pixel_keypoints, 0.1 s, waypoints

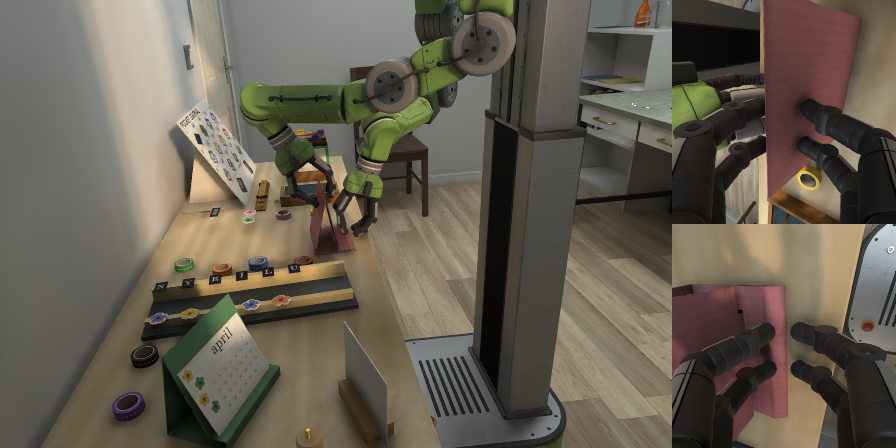R 36 9 1191, -26 90 34, 95 19 23, 11, tips 19 -14 146, 18 13 146, -18 13 146, -18 -15 147. L -35 -69 1141, 53 75 40, -84 53 10, 24, tips 18 20 146, 18 -20 147, -18 -20 146, -18 20 147. Base. Camera 503, -7 -91 -40

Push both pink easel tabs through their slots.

R527439501506503500520508502t500499501i500503502m500504502r500494502 L456395497475465497493448497t500503500i500496500m500496500r500504500 B500500500
